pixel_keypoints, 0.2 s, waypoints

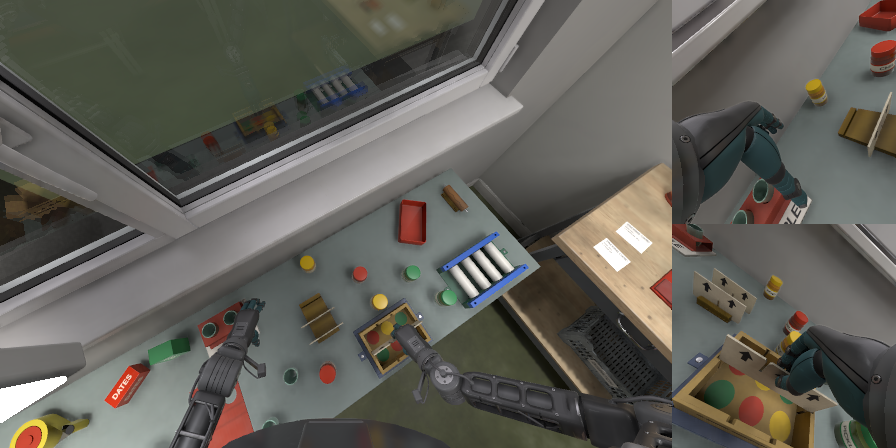R 209 380 811, -3 33 94, -51 -82 27, 0, tips 15 40 124, 24 54 125, 6 54 125, -10 43 56. L -241 310 760, 0 36 93, 0 93 -36, 96, tips 15 12 123, 21 -106 124, 4 -106 125, -13 -107 122. Base. Head 0 69. Camera 1773, 0 -36 -93

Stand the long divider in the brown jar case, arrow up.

R572674506563672505559663505t501510496i499494498m500496498r500499500 L410647499 B500500500
